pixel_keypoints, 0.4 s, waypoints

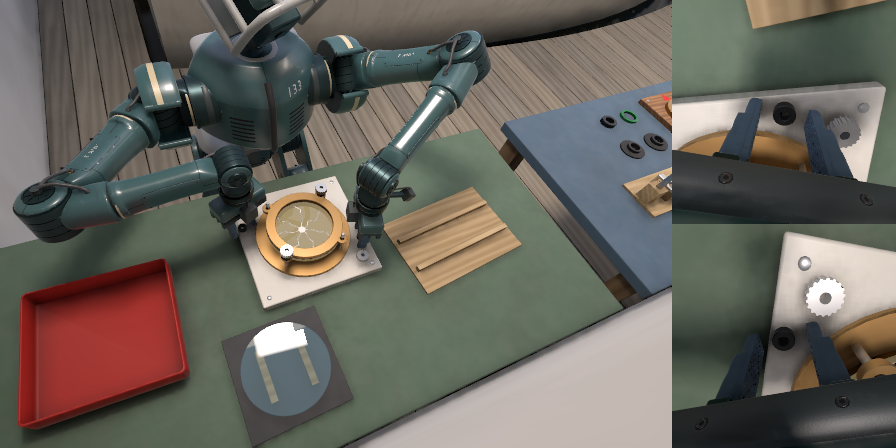R -213 5 887, -11 53 84, 70 -56 45, 41. L 58 24 911, -11 53 84, 8 85 -53, 41. Base. Camera 1652, 11 -53 -84

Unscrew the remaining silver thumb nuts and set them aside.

R398433445390489457418479447 L538448447524514451530482454 B500500500
